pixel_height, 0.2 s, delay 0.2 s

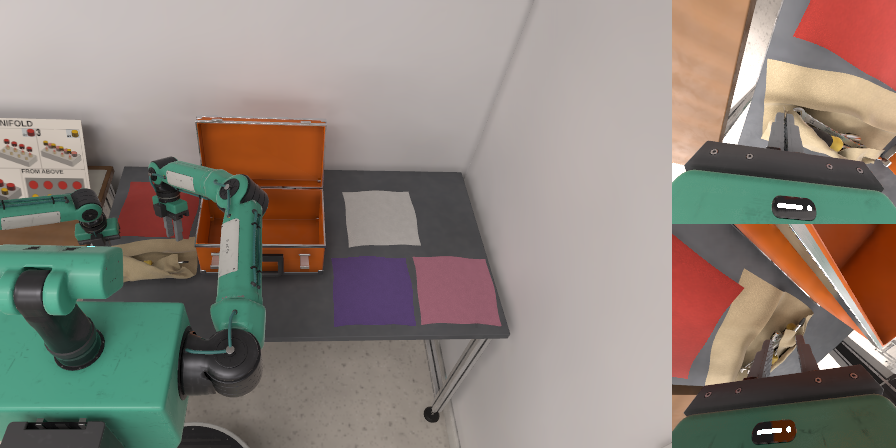R -403 1226 943, 5 91 -41, 77 -30 -56, 34. L -599 1261 895, 1 100 -1, 96 0 28, 2. Base. Camera 1329, 6 77 64, 100 -8 0

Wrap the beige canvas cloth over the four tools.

R173237090493531486500 L106250068500500500503 B500500500
